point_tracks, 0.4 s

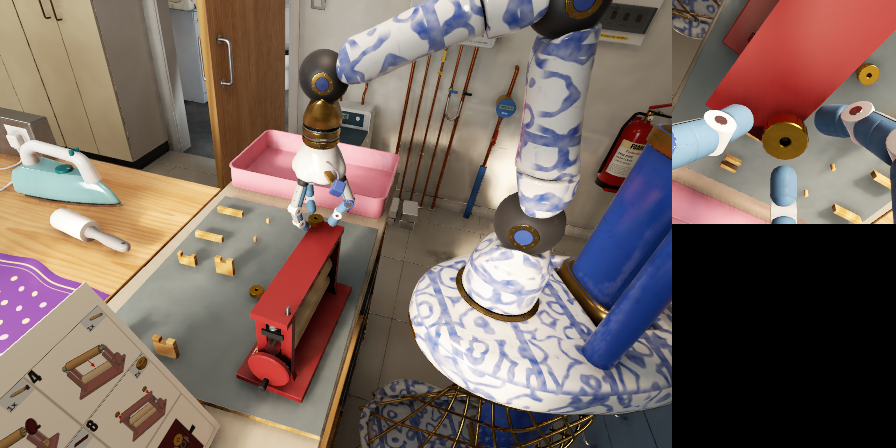R -36 -14 710, -8 80 60, -98 -17 10, 44, tips 0 -30 146, 26 15 146, -26 15 146. Base. Camera 621, 8 -80 -60
0: (318.7, 156.9, 0.638)
1: (332.2, 218.1, 0.707)
2: (298.6, 212.4, 0.713)
3: (0.000, -0.030, 0.146)
4: (0.026, 0.015, 0.146)
5: (-0.026, 0.015, 0.146)
base: (0.000, 0.000, 0.000)

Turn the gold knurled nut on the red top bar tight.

0: (318.3, 157.2, 0.638)
1: (328.3, 209.6, 0.728)
2: (301.5, 221.6, 0.692)
4: (0.025, 0.015, 0.146)
